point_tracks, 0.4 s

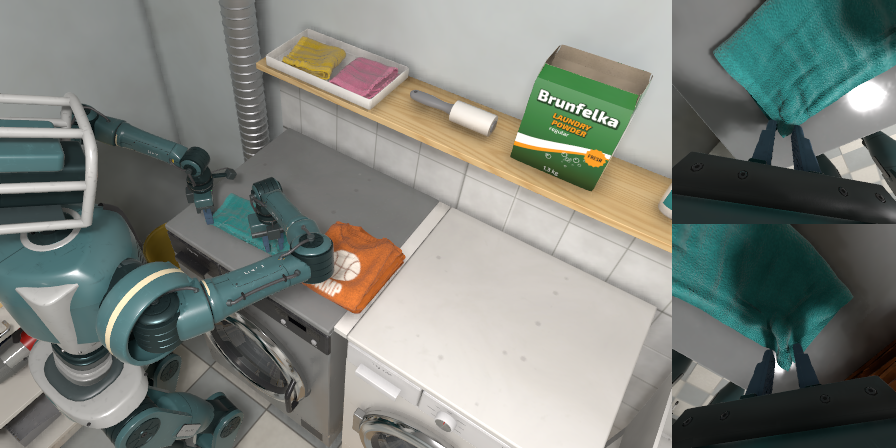R -170 60 1437, 0 67 75, 96 -20 19, 26. L -365 -22 1509, -1 67 74, 23 73 -65, 22. Base. Camera 1998, 1 -66 -75
0: (269.1, 215.2, 1.348)
1: (264.7, 246.6, 1.433)
2: (281.3, 243.0, 1.442)
10: (200.7, 185.3, 1.419)
11: (208.9, 220.7, 1.495)
12: (207.9, 210.1, 1.522)
base: (0.000, 0.000, 0.000)

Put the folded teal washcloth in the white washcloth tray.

0: (269.3, 211.5, 1.333)
1: (264.5, 243.4, 1.418)
2: (281.3, 239.9, 1.427)
10: (199.4, 181.1, 1.407)
11: (207.4, 217.0, 1.483)
12: (206.3, 206.4, 1.510)
